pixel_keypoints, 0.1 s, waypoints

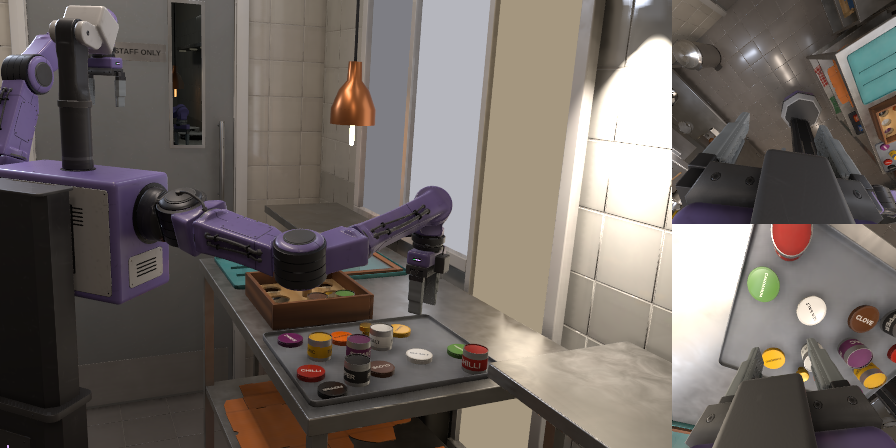R 185 169 1345, -5 97 23, -53 17 -83, 64. L -658 -348 1793, -4 97 22, 93 12 -34, 94. Base. Camera 561, 4 -97 -22

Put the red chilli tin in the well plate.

R624558454626632455611650453 L268252500 B501500500
